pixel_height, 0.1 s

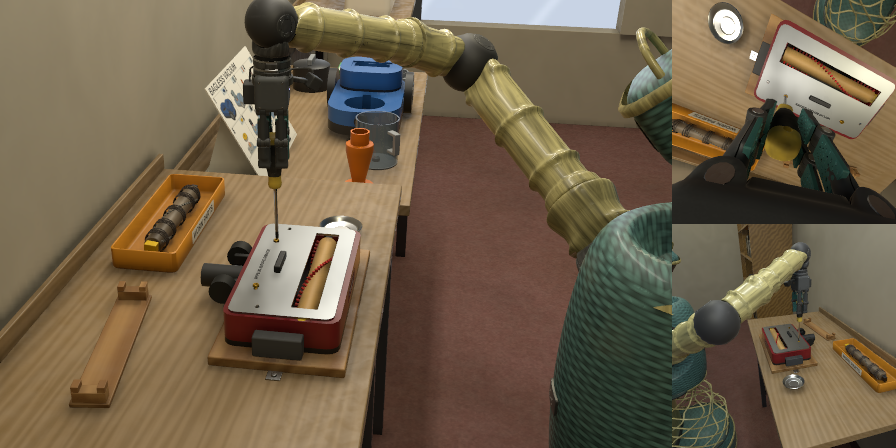R -100 538 1360, 0 100 0, 0 0 -100, 31. Camera 744, 1 44 90, 100 -2 0

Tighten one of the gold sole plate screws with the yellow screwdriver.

R273155201500520500490
